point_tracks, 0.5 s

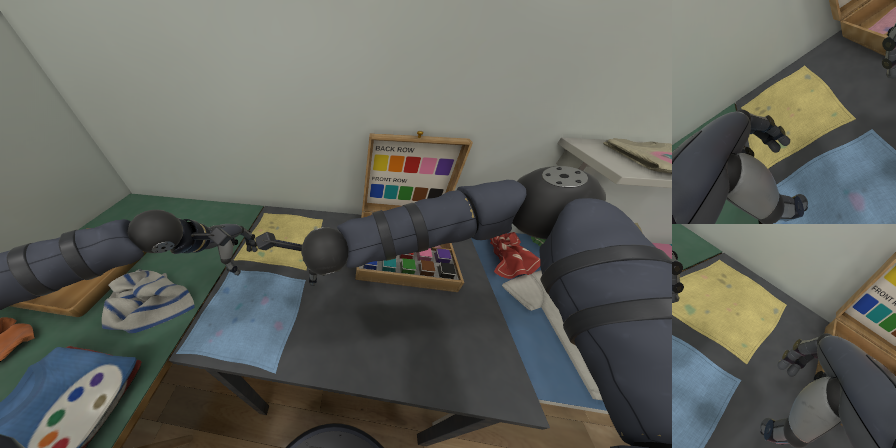R -50 107 558, -15 71 68, 11 -67 73, 59, tips 15 10 124, 24 84 125, 7 84 125, -10 40 66, -22 39 59. L -235 88 579, 16 75 65, -21 67 -72, 60, tips 15 -9 124, 23 -84 125, 6 -84 125, -10 -40 66, -21 -39 59. Base. Head 5 42. Camera 1370, 0 -74 -67
0: (320.0, 233.3, 0.476)
1: (311.8, 280.4, 0.529)
2: (317.4, 254.1, 0.587)
3: (0.015, 0.010, 0.124)
4: (0.024, 0.084, 0.125)
5: (0.007, 0.084, 0.125)
6: (-0.010, 0.040, 0.066)
7: (-0.022, 0.039, 0.059)
10: (220.4, 222.5, 0.501)
11: (235.0, 270.2, 0.550)
12: (250.6, 246.1, 0.607)
13: (0.015, -0.009, 0.124)
14: (0.023, -0.084, 0.125)
15: (0.006, -0.084, 0.125)
16: (-0.010, -0.040, 0.066)
17: (-0.021, -0.039, 0.059)
base: (0.000, 0.000, 0.000)
head: (0.088, 0.731)

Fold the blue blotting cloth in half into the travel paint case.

0: (279.7, 265.0, 0.443)
1: (275.2, 311.4, 0.497)
2: (285.2, 280.2, 0.555)
10: (176.6, 250.7, 0.472)
11: (196.0, 298.5, 0.521)
12: (216.6, 270.3, 0.578)
17: (-0.021, -0.040, 0.059)
head: (0.090, 0.732)
